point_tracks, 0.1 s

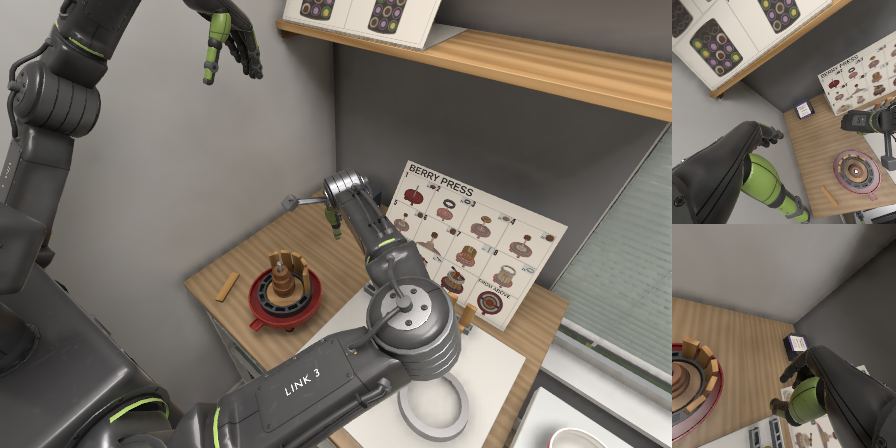R 0 10 801, 8 72 69, -14 -68 72, 14, tips 15 26 125, 15 67 126, 7 43 74, -10 40 66, -21 39 60. L -182 -268 595, -8 85 53, -50 42 -76, 96, tips 15 12 123, 21 -106 124, 4 -106 125, -13 -107 122, -28 -104 102. Base. Camera 1651, -2 -72 -69
0: (330.8, 187.9, 0.718)
1: (336.1, 232.0, 0.789)
2: (334.1, 222.3, 0.813)
3: (0.015, 0.026, 0.125)
4: (0.015, 0.067, 0.126)
5: (0.007, 0.043, 0.074)
6: (-0.010, 0.040, 0.066)
7: (-0.021, 0.039, 0.060)
10: (227.6, -7.4, 0.532)
11: (208.1, 76.5, 0.551)
12: (255.5, 71.1, 0.639)
13: (0.015, 0.012, 0.123)
14: (0.021, -0.106, 0.124)
15: (0.004, -0.106, 0.125)
16: (-0.013, -0.107, 0.122)
17: (-0.028, -0.104, 0.102)
base: (0.000, 0.000, 0.000)

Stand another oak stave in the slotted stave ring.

0: (351.8, 190.0, 0.717)
1: (353.7, 234.5, 0.787)
2: (353.4, 224.5, 0.812)
3: (0.016, 0.026, 0.125)
4: (0.015, 0.068, 0.126)
5: (0.007, 0.044, 0.074)
6: (-0.010, 0.040, 0.065)
10: (227.4, -7.4, 0.532)
11: (207.9, 76.6, 0.551)
12: (255.4, 71.2, 0.639)
